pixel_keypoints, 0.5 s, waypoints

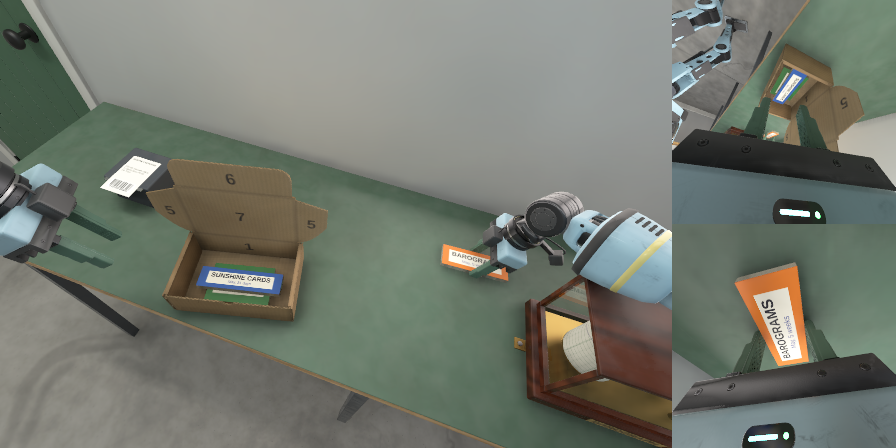R 325 86 740, -31 50 81, -27 77 -58, 55. L -339 33 471, 39 50 77, -15 -79 59, 38. Base. Camera 1500, 6 -59 -80

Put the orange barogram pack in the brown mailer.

R689490404644515417645554417 B500500500
